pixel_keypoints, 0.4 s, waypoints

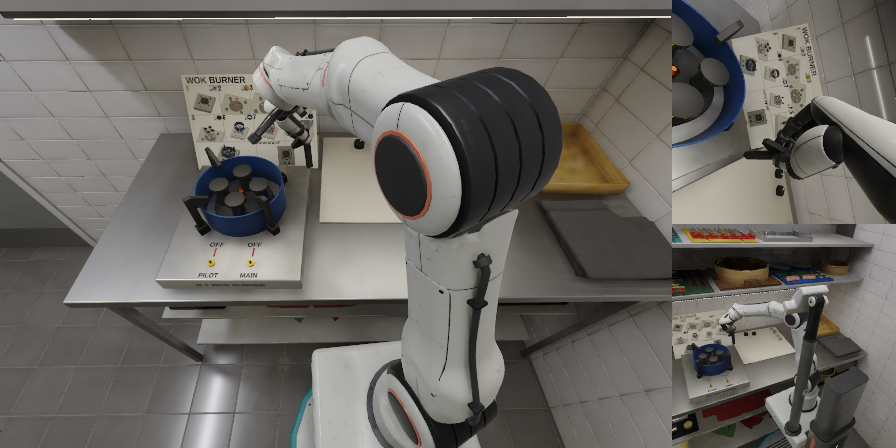R -93 -245 810, 38 32 87, -60 -63 49, 6, tips 21 52 177, 34 79 178, 9 79 178, -15 61 79, -31 60 72. Base. Camera 711, 0 -61 -80

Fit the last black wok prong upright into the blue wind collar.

R411326461439371476435366469t503527490i497486495m499486494r500500500l501500500 B500500500
